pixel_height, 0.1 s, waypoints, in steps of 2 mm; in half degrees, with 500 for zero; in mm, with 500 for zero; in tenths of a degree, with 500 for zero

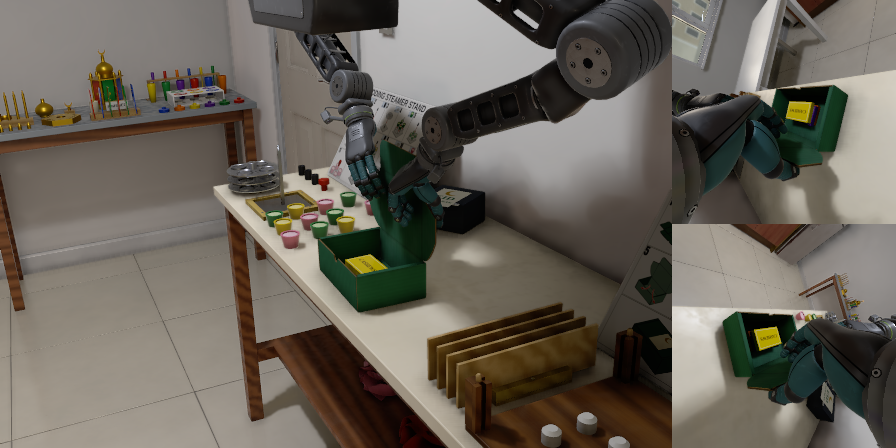R 130 463 1248, 28 92 27, -83 8 55, 52, tips 15 13 124, 21 80 125, 4 80 125, -13 81 122. L 56 464 1459, 40 92 -3, 26 -9 96, 53, tips 15 -13 125, 21 -80 125, 4 -81 126, -12 -81 122. Base. Camera 1427, -2 35 94, 100 5 0

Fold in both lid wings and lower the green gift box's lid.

R415218483500526505499t500500500i500500500m500500500r500500500 L370187482497473503499t499500500i500499500m500500500r500500500 B500500499
